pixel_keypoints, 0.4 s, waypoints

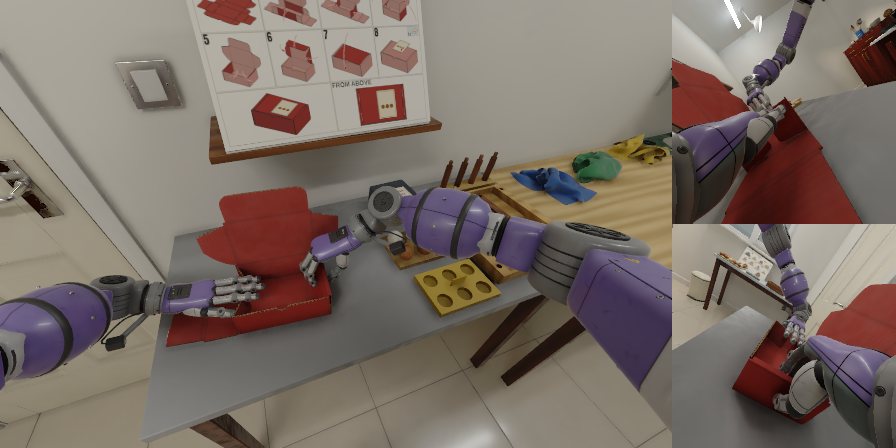R -30 124 586, -21 79 58, -96 -5 -28, 20, tips 15 32 123, 24 66 125, 7 67 124, -10 42 60. L -238 205 584, 52 55 65, -83 50 23, 30, tips 56 -104 74, 27 -144 96, 5 -154 102, -17 -144 98. Base. Head -15 42. Camera 531, 0 -74 -67

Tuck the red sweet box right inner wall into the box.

R475525488489579494478583509t501503499i499499500m500499501r500500500 L351608512388644508403632514t498499500i504506507m500500500r496508509 B500500500
